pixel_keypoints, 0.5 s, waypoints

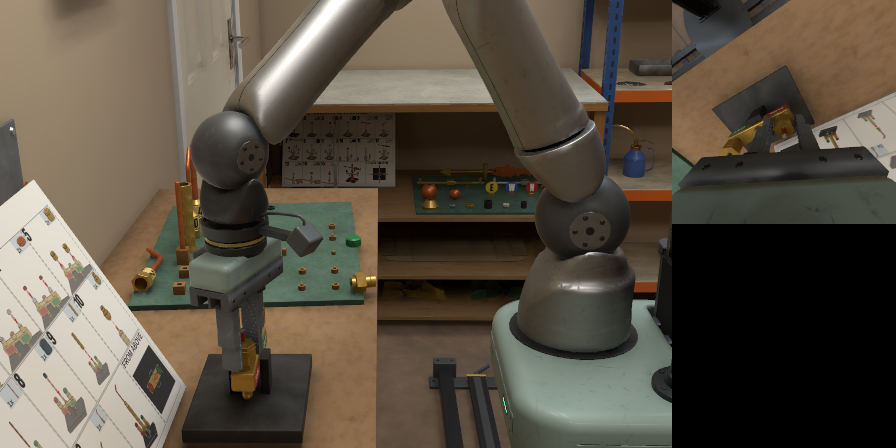R -101 136 951, 2 94 34, -44 32 -84, 32. Base. Camera 549, -2 -94 -35

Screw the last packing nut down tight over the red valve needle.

R400533500416684480398689520
